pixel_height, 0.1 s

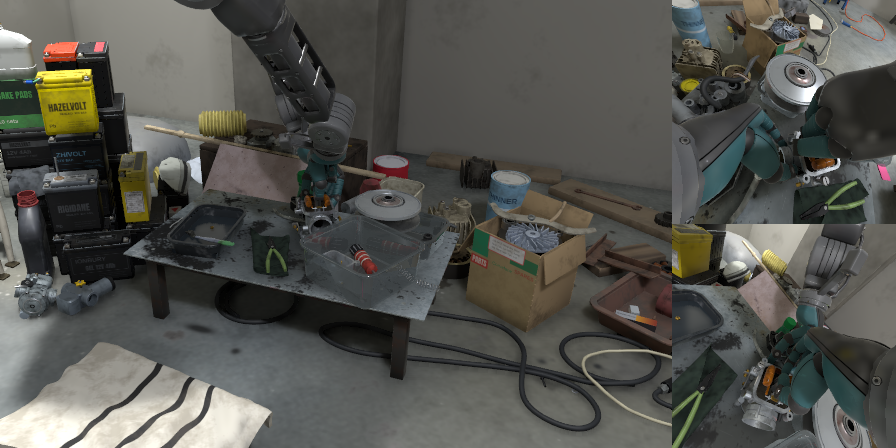R -25 545 1155, 0 100 0, -9 0 100, 0, tips 19 39 106, 19 53 108, 7 45 63, -10 43 56. L -29 579 1191, -25 66 -71, -88 -45 -11, 17, tips 16 -24 125, 15 -67 125, 7 -45 63, -10 -43 56. Base. Camera 639, 1 46 89, 100 -2 0

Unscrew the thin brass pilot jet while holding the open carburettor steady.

R317198093500500500500t500497500i500502500m500500500r500500500 L315205059500500500485t501490498i501507498m500500500r500500500
